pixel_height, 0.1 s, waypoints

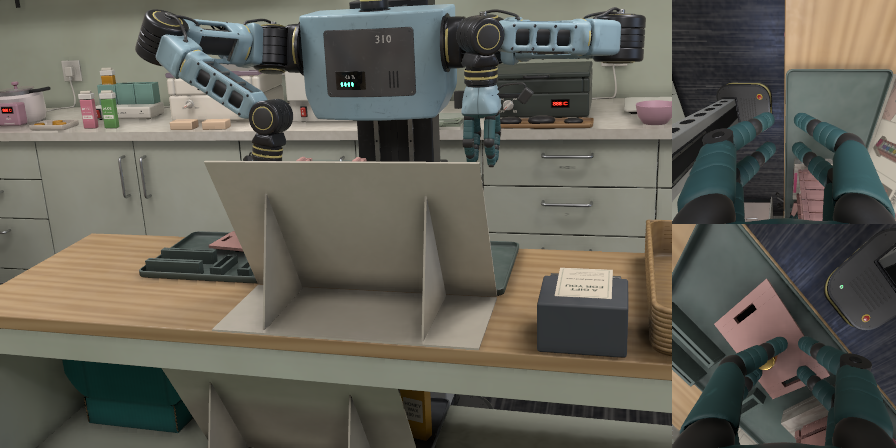R -188 509 1638, -19 98 -3, 85 18 50, 10, tips 19 -4 129, 19 23 131, -19 22 131, -19 -33 131. L 245 379 1562, 0 100 0, -31 0 -95, 19, tips 19 18 131, 19 -18 131, -19 -17 131, -19 17 131. Base. Camera 555, -2 30 95, 100 7 0

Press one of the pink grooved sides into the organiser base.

R260214071500500500501t500500500i500500500m500500500r500501500 L482156176500500500501t500500500i500499500m500500500r500499500 B500500500
